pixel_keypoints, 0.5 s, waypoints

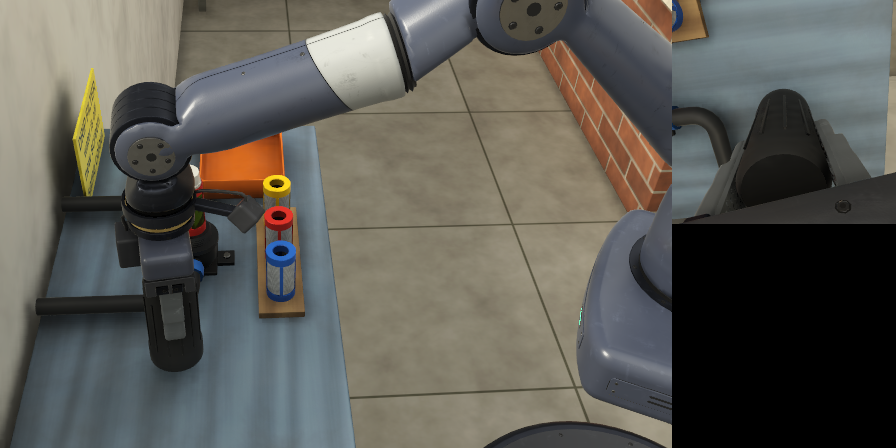R -174 87 879, -5 75 65, 24 64 -73, 54. Camera 1569, 4 -76 -65

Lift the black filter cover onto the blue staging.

R326508509336603504336668511
